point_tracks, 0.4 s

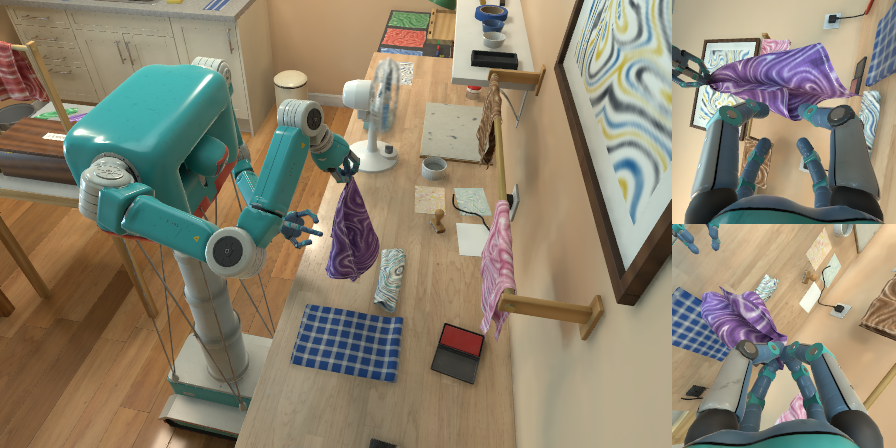R 27 -119 1099, 45 41 79, 89 -13 -44, 3, tips 0 -8 121, 2 0 118, 0 9 121, -10 0 122. L -69 21 1351, 69 19 -70, -29 96 -4, 45, tips 0 29 124, 29 0 124, 0 -30 123, -30 0 123. Base. Camera 2011, -1 -73 -69
0: (322.1, 142.8, 1.004)
1: (342.2, 172.1, 1.104)
2: (351.4, 170.3, 1.094)
3: (0.000, -0.008, 0.121)
4: (0.002, 0.000, 0.118)
5: (0.000, 0.009, 0.121)
6: (-0.010, 0.000, 0.122)
10: (284.3, 222.6, 1.434)
11: (307.2, 241.5, 1.350)
12: (314.0, 219.4, 1.352)
13: (0.000, 0.029, 0.124)
14: (0.029, 0.000, 0.124)
15: (0.000, -0.030, 0.123)
16: (-0.030, 0.000, 0.123)
base: (0.000, 0.000, 0.000)

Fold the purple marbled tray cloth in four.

0: (322.1, 142.8, 1.004)
1: (342.8, 172.0, 1.103)
2: (350.6, 170.4, 1.095)
3: (0.000, 0.001, 0.116)
4: (-0.007, 0.000, 0.112)
5: (0.000, -0.007, 0.112)
6: (0.007, 0.000, 0.112)
10: (284.8, 228.8, 1.394)
11: (313.7, 245.2, 1.318)
12: (318.0, 222.4, 1.322)
13: (0.000, 0.029, 0.123)
15: (0.000, -0.029, 0.123)
16: (-0.029, 0.000, 0.123)
